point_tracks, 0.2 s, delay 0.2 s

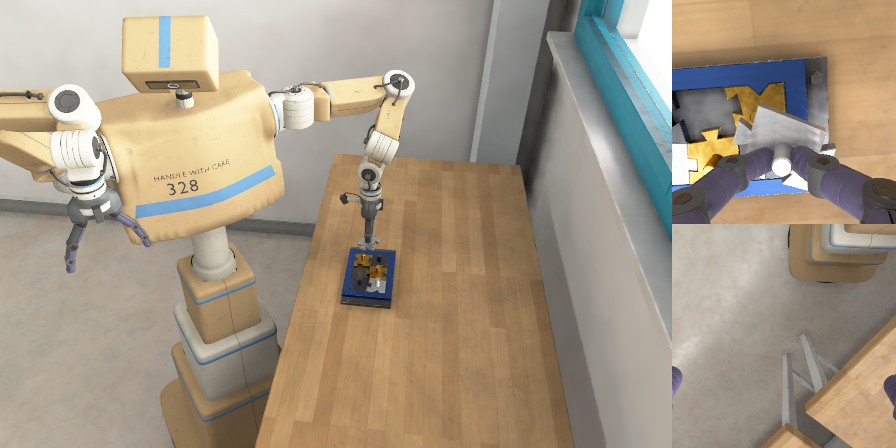R -443 57 1149, 1 79 62, 87 -32 39, 126, tips 0 -74 146, 0 74 147. L 98 36 1721, 1 79 62, 18 -61 77, 6, tips 0 11 145, 0 -12 146. Base. Camera 1186, -1 -79 -62
0: (92.7, 202.6, 1.075)
1: (70.0, 265.0, 1.121)
2: (145.8, 240.0, 1.178)
3: (0.000, -0.074, 0.146)
4: (0.000, 0.074, 0.147)
10: (369.2, 202.1, 1.647)
11: (368.8, 232.4, 1.732)
12: (367.7, 238.0, 1.711)
13: (0.000, 0.011, 0.145)
14: (0.000, -0.012, 0.146)
base: (0.000, 0.000, 0.000)

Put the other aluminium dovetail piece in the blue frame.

0: (92.5, 202.7, 1.075)
1: (70.0, 265.0, 1.121)
2: (145.8, 240.0, 1.178)
10: (362.8, 214.2, 1.607)
11: (361.6, 245.5, 1.688)
12: (362.8, 249.9, 1.673)
13: (0.000, -0.012, 0.133)
14: (0.000, 0.022, 0.126)
